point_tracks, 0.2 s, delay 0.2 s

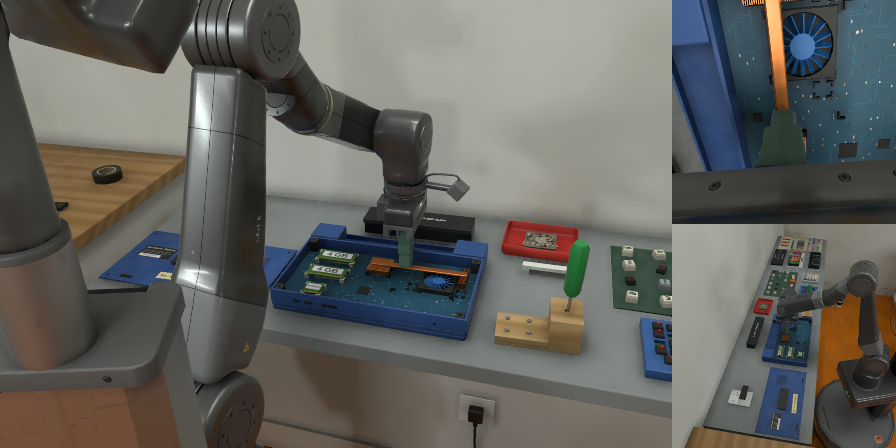R 119 60 1082, 6 88 47, -33 47 -82, 0. Base. Camera 1438, -5 -88 -47
0: (404.8, 194.9, 1.025)
1: (406.4, 255.4, 1.090)
2: (403.6, 261.4, 1.074)
base: (0.000, 0.000, 0.000)

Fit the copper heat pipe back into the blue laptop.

0: (404.4, 202.6, 1.030)
1: (406.0, 262.4, 1.096)
2: (403.2, 268.4, 1.079)
